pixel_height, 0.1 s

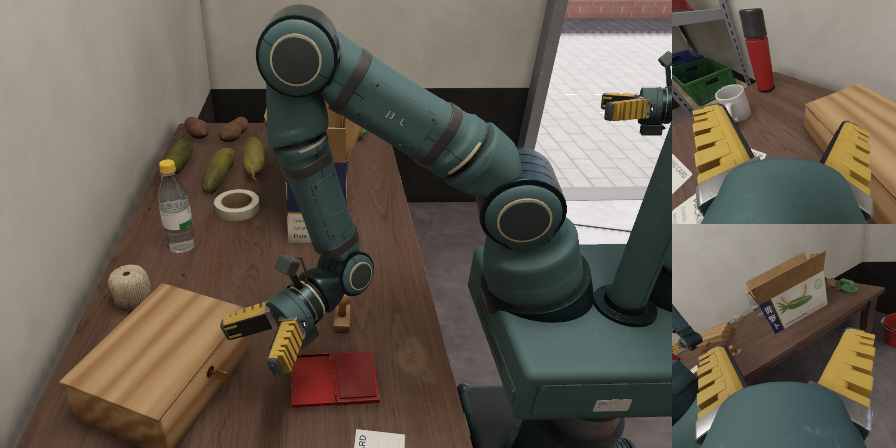R 532 408 1038, -93 16 34, 37 19 91, 87. L -121 575 544, -71 21 -67, -63 22 74, 87. Camera 754, 0 55 83, 100 -1 0

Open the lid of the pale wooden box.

L240361168498500502500
